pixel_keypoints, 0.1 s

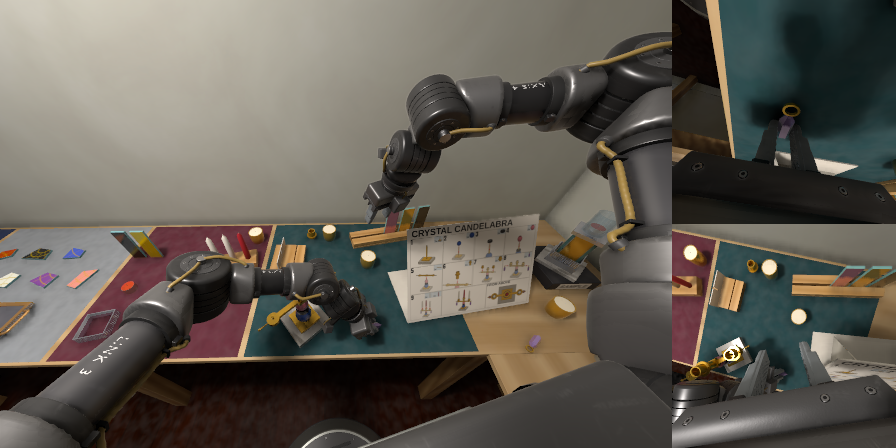R 109 -22 581, -15 52 84, 89 -31 34, 43. L 110 305 677, 50 59 64, -13 -67 73, 18. Base. Camera 1521, 0 -73 -68

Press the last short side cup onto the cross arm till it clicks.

L518625485535639483537653492 B500500500
